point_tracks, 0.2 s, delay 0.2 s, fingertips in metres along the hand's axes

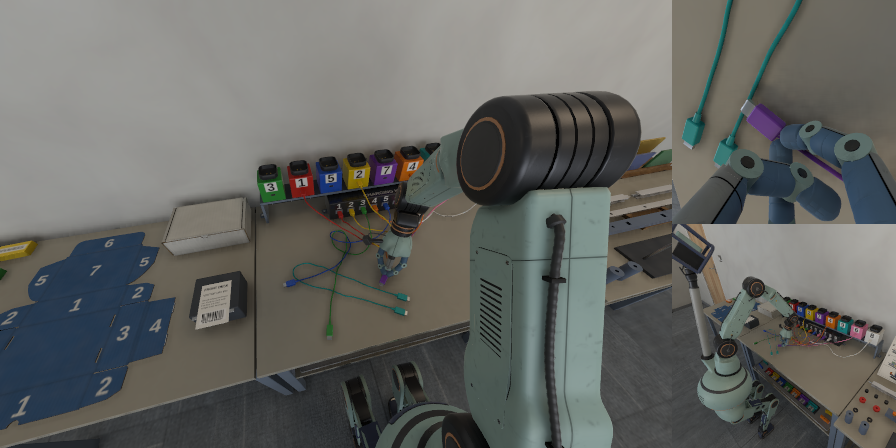R 155 150 689, -15 86 48, 39 -39 83, 12, tips 0 28 102, 6 2 143, -7 1 144. Base. Camera 644, 0 -66 -75
0: (396.6, 239.6, 0.631)
1: (384.4, 274.9, 0.676)
2: (386.6, 269.0, 0.702)
3 thumb: (0.000, 0.028, 0.102)
4 index: (0.006, 0.002, 0.143)
5 middle: (-0.007, 0.001, 0.144)
base: (0.000, 0.000, 0.000)

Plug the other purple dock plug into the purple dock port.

0: (385.6, 258.8, 0.576)
1: (373.5, 294.6, 0.625)
2: (375.4, 290.1, 0.641)
4 index: (-0.004, 0.000, 0.138)
5 middle: (0.003, 0.001, 0.139)
